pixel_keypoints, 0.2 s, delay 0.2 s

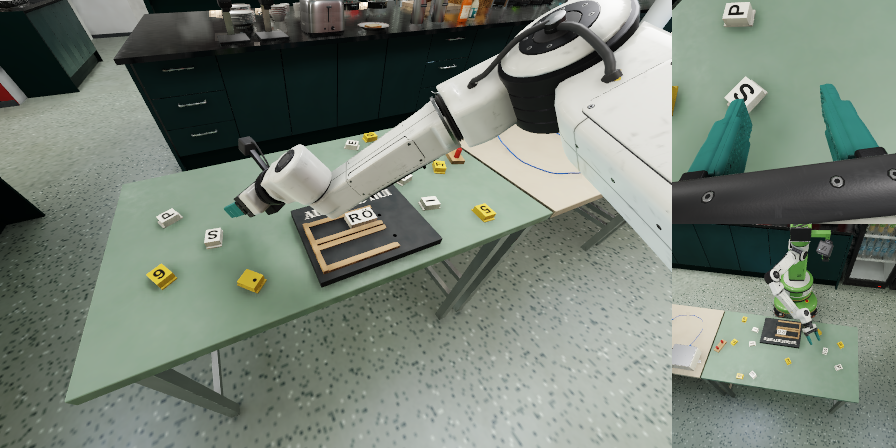R -214 -51 568, -70 14 70, 47 -65 59, 60. Base. Head -29 47. Camera 494, 0 -68 -73

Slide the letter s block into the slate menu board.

R411436564373496489382459501 B500500500
